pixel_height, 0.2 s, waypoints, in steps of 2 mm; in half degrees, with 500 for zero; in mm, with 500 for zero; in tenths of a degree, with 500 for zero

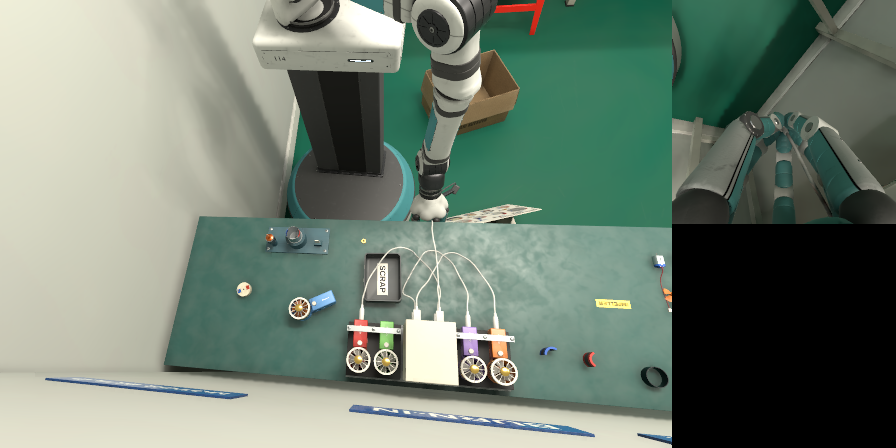R 147 1025 383, 0 90 -44, -33 -41 -85, 7, tips 0 -11 148, 10 -3 149, 7 9 148, -7 10 148, -12 -4 148. Base. Camera 1681, -12 92 38, 99 13 0

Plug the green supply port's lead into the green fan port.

R426232328500500500493t500505496i492502493m495493495r505493495l507502495 B500500500
